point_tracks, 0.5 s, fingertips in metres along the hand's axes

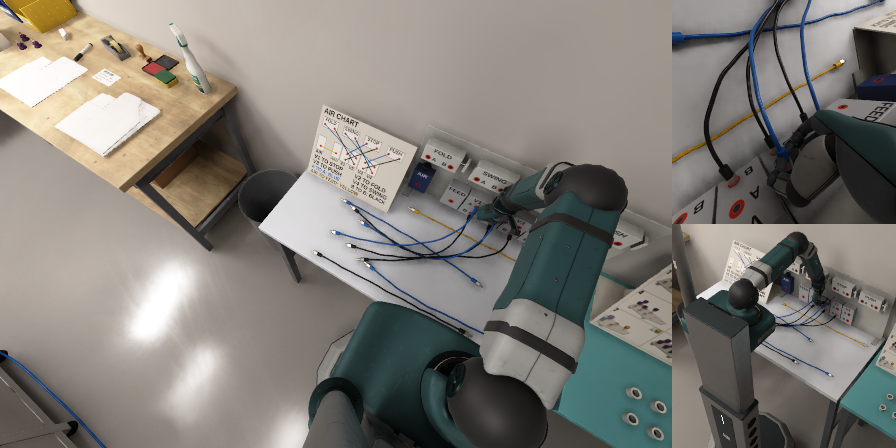R 566 -12 1005, 71 26 65, -66 -7 75, 1, tips 20 36 105, 18 59 108, 6 45 63. Base. Camera 1846, 0 -44 -90
0: (483.4, 209.6, 0.927)
1: (499.5, 219.9, 0.997)
2: (493.0, 219.5, 1.013)
3 thumb: (0.020, 0.036, 0.105)
4 index: (0.018, 0.059, 0.108)
5 middle: (0.006, 0.045, 0.063)
base: (0.000, 0.000, 0.000)

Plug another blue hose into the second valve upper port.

0: (482.7, 210.3, 0.926)
1: (498.9, 220.4, 0.996)
2: (492.6, 220.0, 1.012)
3 thumb: (0.020, 0.037, 0.104)
4 index: (0.019, 0.058, 0.107)
5 middle: (0.007, 0.045, 0.062)
